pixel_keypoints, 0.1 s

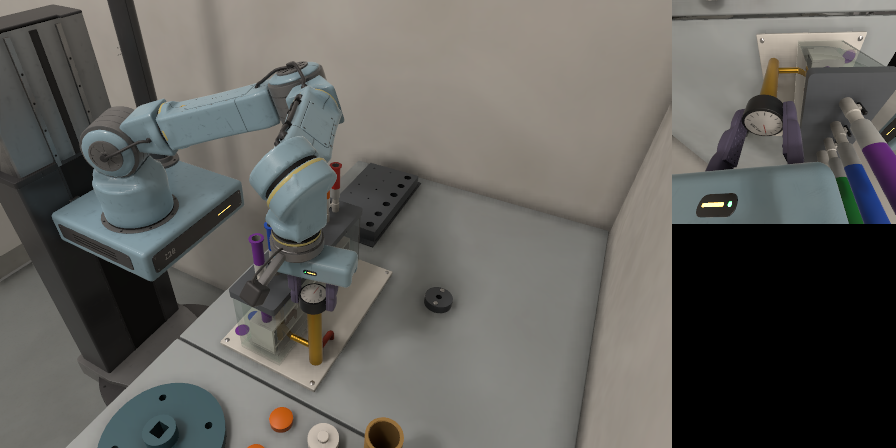R -51 100 667, -1 79 62, -95 -19 24, 40. Camera 1464, 0 -79 -62

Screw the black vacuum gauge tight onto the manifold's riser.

R459505500487612497439594503
